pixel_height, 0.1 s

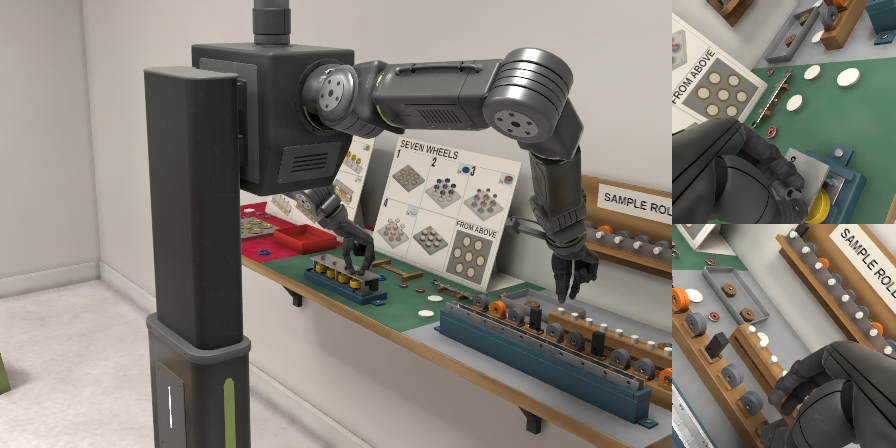R 397 489 1331, 0 100 0, 60 0 80, 16, tips 12 25 104, 20 54 105, 5 54 106, -8 33 55, -18 33 50. L 52 573 1708, 0 100 1, -99 0 -16, 7, tips 13 -27 105, 20 -46 106, 5 -47 106, -8 -34 55, -18 -33 50. Base. Camera 640, 0 27 96, 100 -1 0

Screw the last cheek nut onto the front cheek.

R564293151500500500501t500500500i500500500m500500500r500500500l500500500 L357268067499558500493t500490497i499503497m500506497r500500498l500500498 B500500500
